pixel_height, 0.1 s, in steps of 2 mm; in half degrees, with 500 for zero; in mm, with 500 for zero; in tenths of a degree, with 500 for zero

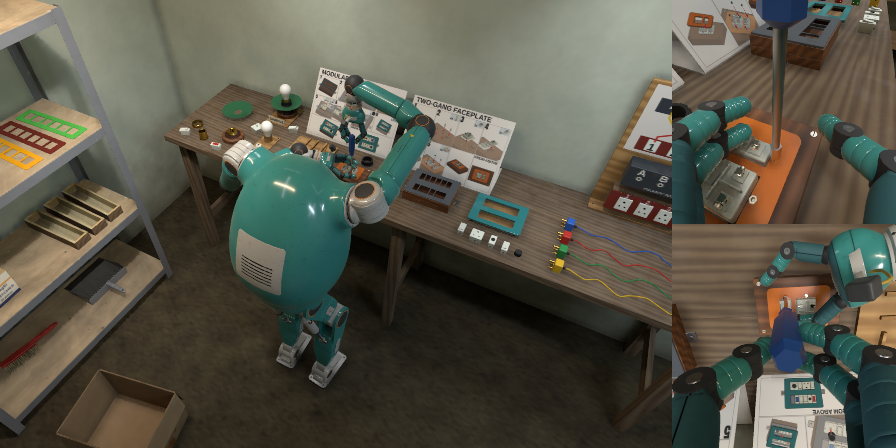R 63 1127 1494, 0 100 1, -88 0 47, 12, tips 0 -14 146, 12 19 146, -12 12 146. L 68 1279 1489, 94 34 -9, -11 1 -99, 50, tips 0 35 145, 12 -33 147, -12 -33 147. Base. Camera 2171, 0 73 68, 100 0 0

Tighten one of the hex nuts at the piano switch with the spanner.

R352138522499444499489t500512495i500488496m500495498 L352169446500500500499t500500500i500500500m500501499
